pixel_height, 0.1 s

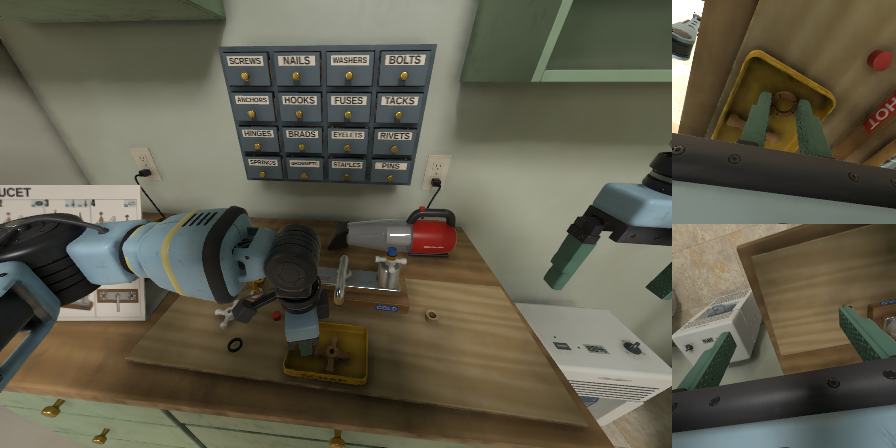R 340 211 196, 0 100 -1, -99 0 12, 110. L -58 414 241, 0 100 1, -18 -1 98, 27. Base. Head 7 32. Camera 455, 0 54 84, 100 0 0

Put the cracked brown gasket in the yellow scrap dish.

R608281244500500500500 L305342028500500500498 B500500500
